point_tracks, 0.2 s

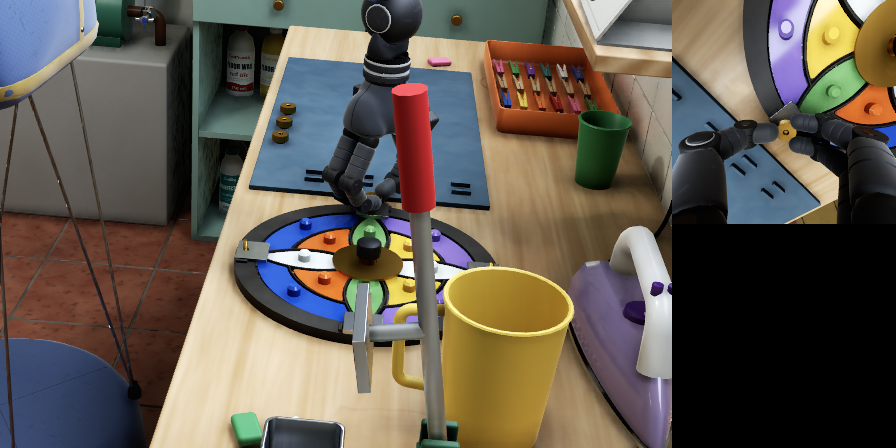R 51 -30 1497, -7 88 46, -72 28 -64, 12, tips 0 -18 157, 15 17 159, -15 17 159. Base. Camera 1522, 7 -89 -46
0: (380.6, 118.5, 1.441)
1: (380.7, 197.6, 1.507)
2: (364.1, 203.8, 1.486)
3: (0.000, -0.018, 0.157)
4: (0.015, 0.017, 0.159)
5: (-0.015, 0.017, 0.159)
base: (0.000, 0.000, 0.000)

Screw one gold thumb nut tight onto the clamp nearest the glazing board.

0: (380.3, 119.5, 1.440)
1: (379.0, 201.0, 1.499)
2: (365.2, 202.2, 1.492)
3: (0.000, -0.007, 0.151)
4: (0.015, 0.008, 0.154)
5: (-0.015, 0.008, 0.154)
